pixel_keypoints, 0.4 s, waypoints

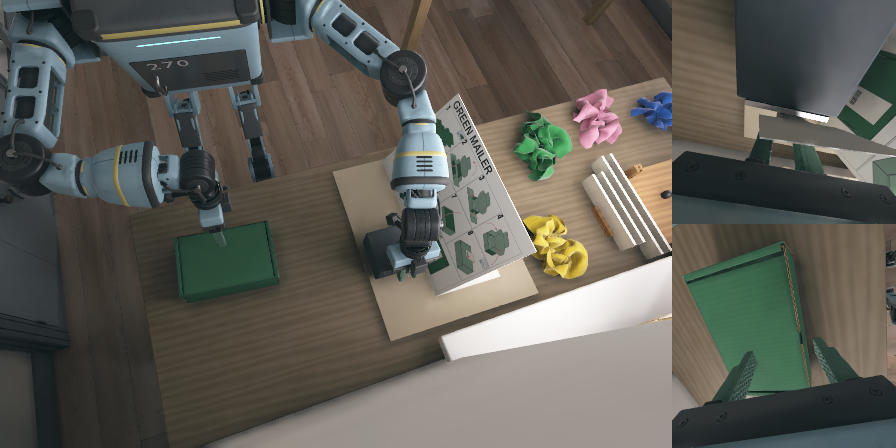R -284 10 1021, -2 54 84, -25 -82 52, 74. L 175 123 1032, 1 59 81, 95 -25 17, 24. Base. Camera 1095, 7 -36 -93

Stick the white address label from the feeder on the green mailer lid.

R372460500385529499381481500 L576533498578570498561577498 B500500500
